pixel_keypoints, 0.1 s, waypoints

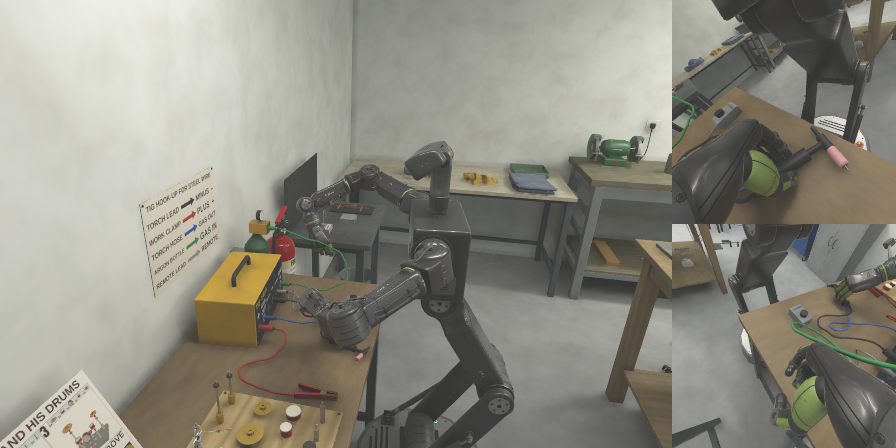R -31 116 1903, 22 71 67, 36 58 -73, 15, tips 17 26 107, 17 69 108, 6 43 74, -10 40 66, -21 39 60. L 33 389 1497, 15 96 25, -65 29 -70, 16, tips 16 -28 124, 21 -60 126, 4 -59 126, -12 -57 122, -27 -62 109. Base. Camera 947, 1 -92 -38

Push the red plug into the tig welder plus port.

R485510500490535502494545498t500499500i500501499m500500500r500500499l500500500 L505623505509675509513670502t499485496i500508497m500504498r500503499l500500500 B500500500
